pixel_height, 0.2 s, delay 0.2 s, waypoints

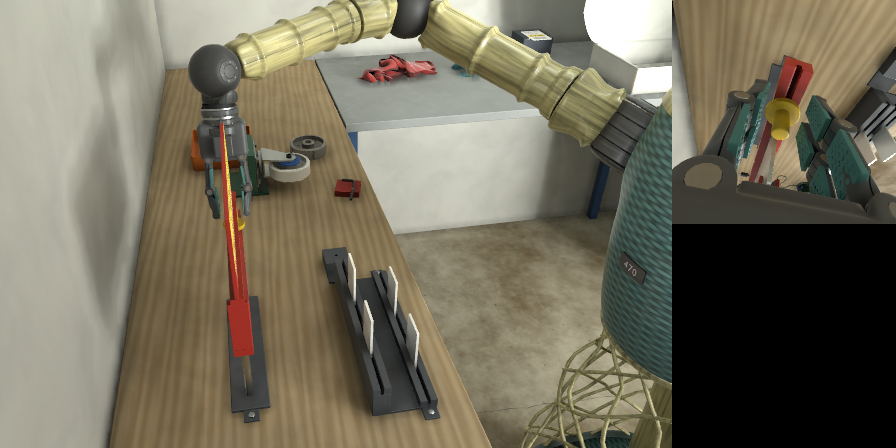R -192 570 938, 5 96 -26, 98 0 18, 40. Camera 762, 0 55 84, 100 1 0

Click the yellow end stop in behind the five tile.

R242160260501501500500
